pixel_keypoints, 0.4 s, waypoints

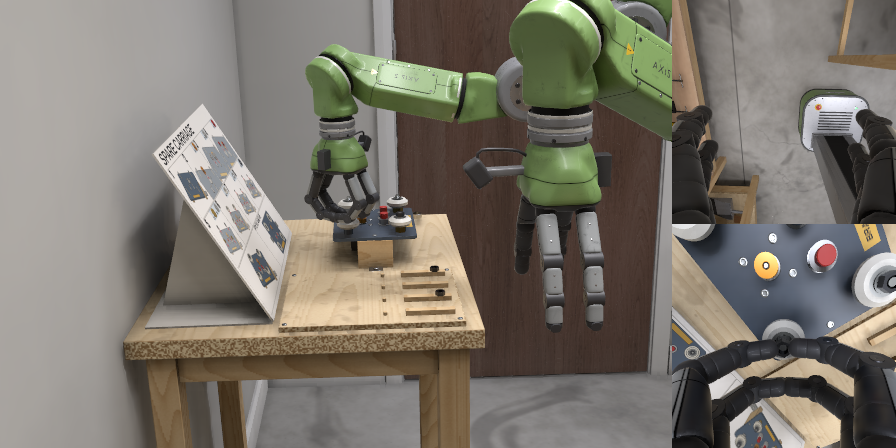R 11 -3 1464, 5 95 29, 83 12 -54, 7, tips 18 -12 130, 18 11 130, -18 6 127, -18 -5 127. L 219 63 857, 5 95 30, 1 -30 95, 126, tips 18 74 147, 18 -74 147, -18 -74 147, -18 74 147. Base. Camera 1336, -5 -95 -30

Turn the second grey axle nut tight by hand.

R498392509501491510501496507t501505497i500490495m500497499r500503498 L720420500 B500500500
